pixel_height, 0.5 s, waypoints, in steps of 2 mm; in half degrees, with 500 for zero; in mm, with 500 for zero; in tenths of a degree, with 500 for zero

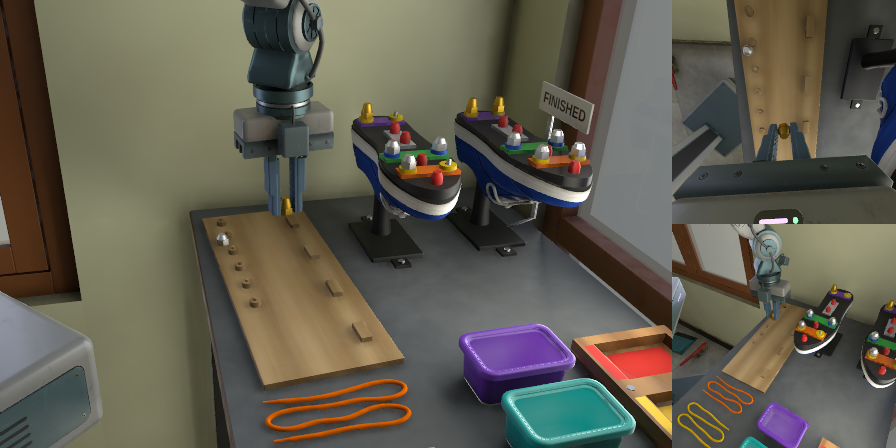R -52 352 767, 1 100 1, 92 -2 38, 17. Base. Camera 1229, 1 44 90, 100 -3 0

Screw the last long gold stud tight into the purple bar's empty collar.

R370100487499473500483 B500500500
